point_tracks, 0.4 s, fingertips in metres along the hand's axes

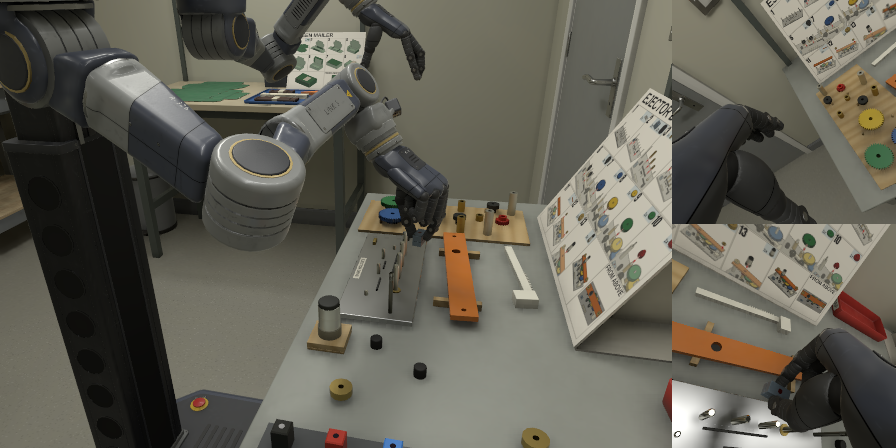R 132 12 783, 3 91 42, 88 18 -45, 2, tips 15 34 124, 16 58 125, 7 45 64, -10 42 56, -22 41 51. L 112 -316 1051, 2 91 42, -97 -8 22, 96, tips 15 12 123, 21 -106 124, 4 -106 125, -13 -107 122, -28 -104 102. Base. Camera 426, -2 -91 -42
0: (422.9, 156.3, 0.733)
1: (412.7, 229.2, 0.788)
2: (426.2, 231.8, 0.778)
3 thumb: (0.015, 0.034, 0.124)
4 index: (0.016, 0.058, 0.125)
5 middle: (0.007, 0.045, 0.064)
6 ring: (-0.010, 0.042, 0.056)
7 little: (-0.022, 0.041, 0.051)
10: (390.0, 10.4, 1.001)
11: (361.2, 72.1, 1.064)
12: (416.2, 73.0, 1.038)
13 thumb: (0.015, 0.012, 0.123)
14 index: (0.021, -0.106, 0.124)
15 middle: (0.004, -0.106, 0.125)
16 ring: (-0.013, -0.107, 0.122)
17 little: (-0.028, -0.104, 0.102)
base: (0.000, 0.000, 0.000)

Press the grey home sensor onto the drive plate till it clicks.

0: (386.1, 142.7, 0.816)
1: (379.1, 209.8, 0.869)
2: (390.3, 211.1, 0.862)
3 thumb: (0.017, 0.048, 0.120)
4 index: (0.018, 0.044, 0.120)
5 middle: (0.007, 0.045, 0.063)
6 ring: (-0.010, 0.042, 0.057)
7 little: (-0.021, 0.041, 0.051)
10: (389.9, 10.5, 1.001)
11: (361.1, 72.1, 1.064)
12: (416.2, 73.1, 1.038)
